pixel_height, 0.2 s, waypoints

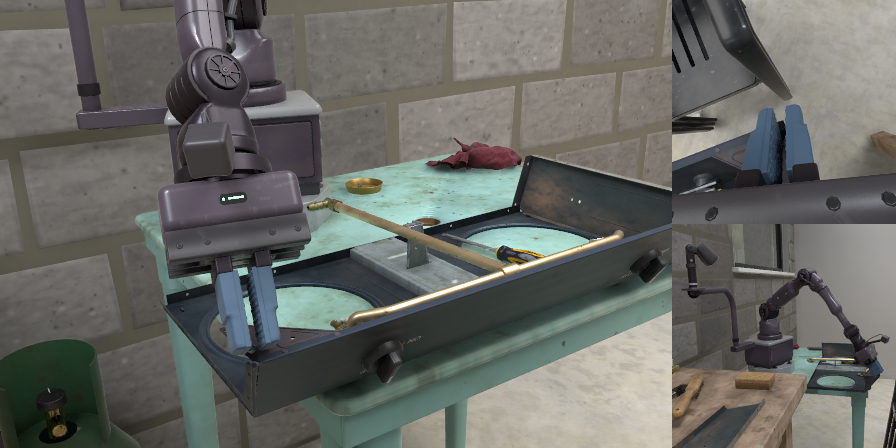R -66 208 397, 18 82 -54, -95 0 -31, 8. Camera 307, -1 32 95, 100 4 0

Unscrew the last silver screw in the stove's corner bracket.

R257328099500433500498
